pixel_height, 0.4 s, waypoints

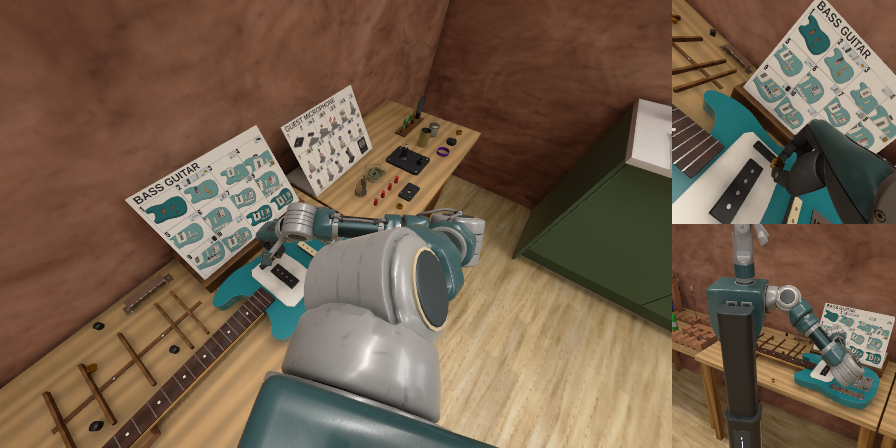R -179 632 373, -1 100 0, -87 -1 50, 3, tips 17 34 124, 16 58 126, 7 45 63, -10 43 56, -22 42 51. Base. Head -74 53. Camera 770, 0 80 60, 100 0 0

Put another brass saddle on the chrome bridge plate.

R274251138500501500497t501516495i503483493m500500500r500500500l501499501 B443443443
